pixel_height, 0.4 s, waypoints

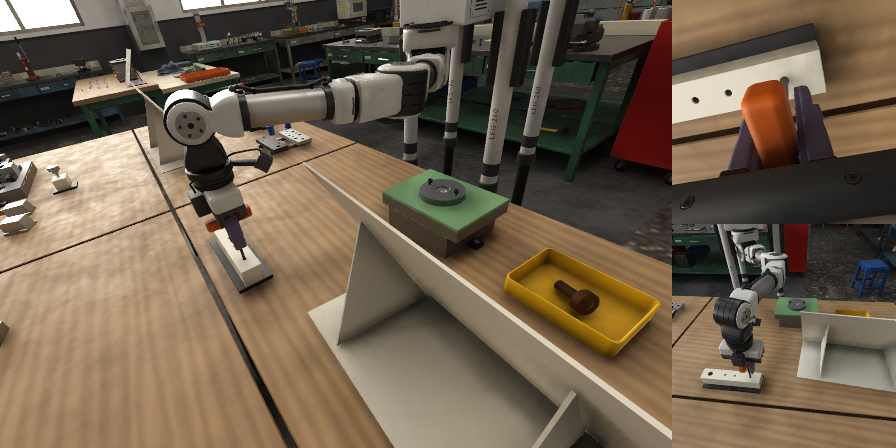R -220 334 473, 0 100 5, 54 5 -84, 17. Base. Camera 429, -6 56 83, 99 11 0

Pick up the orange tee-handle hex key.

R239214145500477499483 B500500500
